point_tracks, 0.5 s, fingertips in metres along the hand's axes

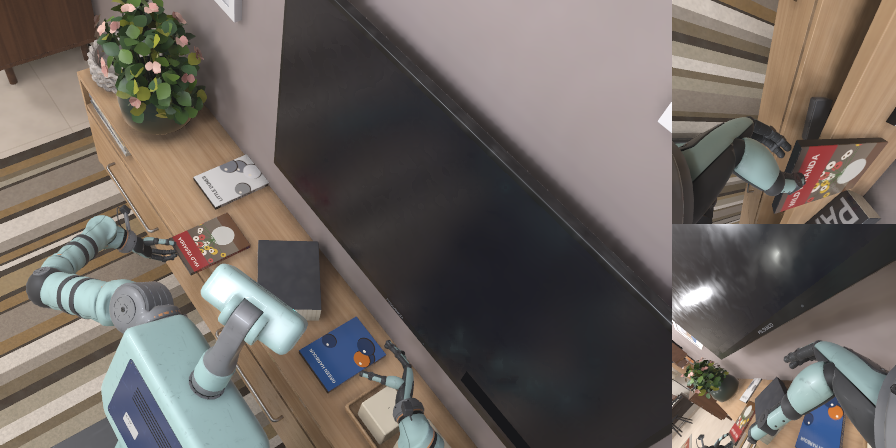R 89 293 1438, -79 -49 35, 59 -51 62, 81, tips 13 -10 103, 18 89 104, 3 90 105. L -462 69 1882, 99 0 15, 12 -59 -80, 32, tips 13 -17 104, 18 -62 106, 4 -62 105. Camera 2176, 12 -58 -80
0: (422.8, 390.8, 1.396)
1: (362.9, 373.5, 1.407)
2: (388.7, 343.9, 1.470)
3 thumb: (0.013, -0.010, 0.103)
4 index: (0.018, 0.089, 0.104)
5 middle: (0.003, 0.090, 0.105)
10: (127.8, 247.6, 1.864)
11: (171.0, 242.1, 1.861)
12: (172.4, 252.4, 1.903)
13 thumb: (0.013, -0.017, 0.104)
14 index: (0.018, -0.062, 0.106)
15 middle: (0.004, -0.062, 0.105)

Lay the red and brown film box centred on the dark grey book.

0: (422.7, 390.8, 1.396)
1: (362.8, 373.5, 1.407)
2: (388.7, 343.9, 1.470)
10: (137.7, 241.9, 1.878)
11: (180.7, 238.1, 1.880)
12: (181.6, 245.7, 1.911)
13 thumb: (0.013, -0.023, 0.104)
14 index: (0.018, -0.052, 0.106)
15 middle: (0.004, -0.054, 0.105)
